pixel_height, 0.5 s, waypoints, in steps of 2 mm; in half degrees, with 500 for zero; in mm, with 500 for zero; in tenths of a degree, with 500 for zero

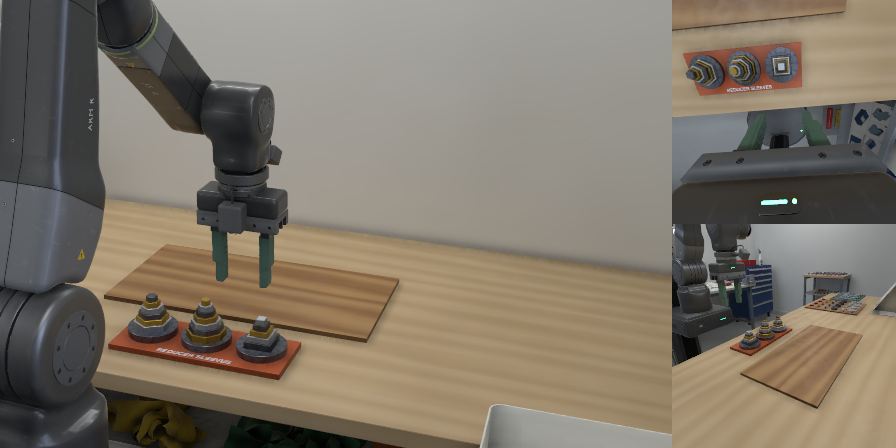R -110 512 1096, 0 100 1, 96 0 -28, 51. Base. Camera 1476, 1 37 93, 100 -3 0

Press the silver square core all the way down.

R242266488499500501509 B500500500
